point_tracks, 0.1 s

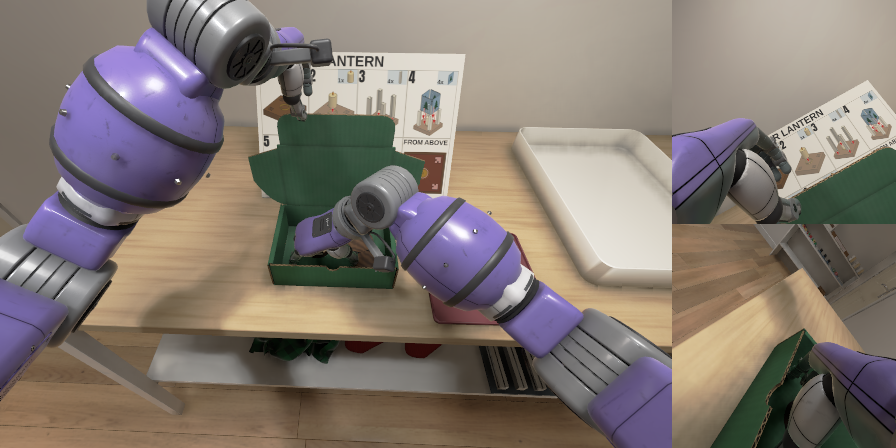R -24 68 596, 8 45 89, -100 2 8, 69, tips 16 -9 122, 15 105 124, 6 44 75, -10 40 66. L -50 -181 469, 15 37 92, -4 93 -37, 30, tips 15 -24 124, 21 -70 125, 4 -69 125, -12 -70 122. Base. Head 3 48. Camera 512, 0 -67 -74
0: (312.8, 231.9, 0.490)
1: (346.0, 259.2, 0.593)
2: (298.5, 259.7, 0.600)
3: (0.016, -0.009, 0.122)
4: (0.015, 0.105, 0.124)
5: (0.006, 0.044, 0.075)
6: (-0.010, 0.040, 0.066)
10: (274.5, 21.5, 0.359)
11: (299.8, 112.9, 0.460)
12: (302.4, 86.2, 0.478)
13: (0.015, -0.024, 0.124)
14: (0.021, -0.070, 0.125)
15: (0.004, -0.069, 0.125)
16: (-0.012, -0.070, 0.122)
base: (0.000, 0.000, 0.000)
head: (0.051, 0.840)

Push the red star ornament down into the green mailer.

0: (313.6, 232.8, 0.491)
1: (345.3, 260.1, 0.595)
2: (299.2, 260.3, 0.601)
3: (0.018, -0.008, 0.123)
4: (0.015, 0.106, 0.124)
6: (-0.010, 0.040, 0.065)
10: (274.5, 21.9, 0.360)
11: (299.8, 113.1, 0.460)
12: (302.4, 86.4, 0.479)
13: (0.015, -0.025, 0.124)
